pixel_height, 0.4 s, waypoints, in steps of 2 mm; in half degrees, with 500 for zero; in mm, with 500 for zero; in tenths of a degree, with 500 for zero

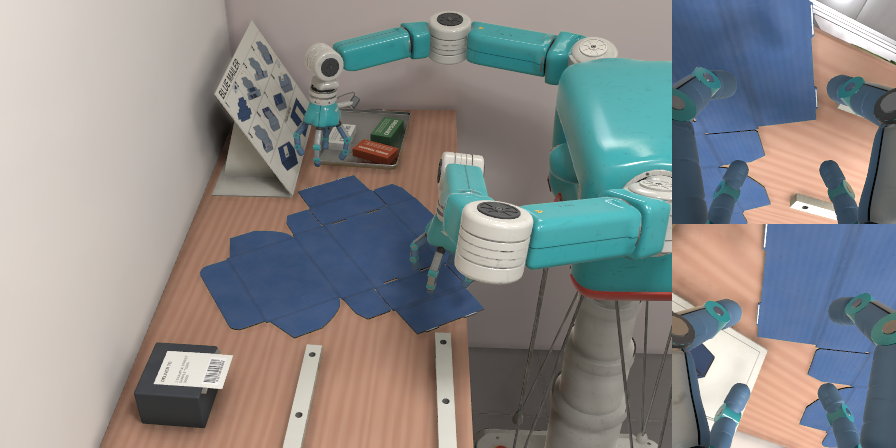R -71 937 1606, -7 99 -9, -17 -10 -98, 77, tips 0 -45 123, 46 0 123, 0 46 123, -46 0 123. L 155 938 1160, -11 99 0, 88 10 -46, 80, tips 0 45 123, 48 0 124, 0 -48 124, -48 0 123. Base. Camera 1928, -2 58 82, 100 4 0

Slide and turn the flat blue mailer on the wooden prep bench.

R326158486492461496485t500506500i490500500m500490500r510500500 L444279487509539504485t500494500i489500500m500511500r511500500 B500500500
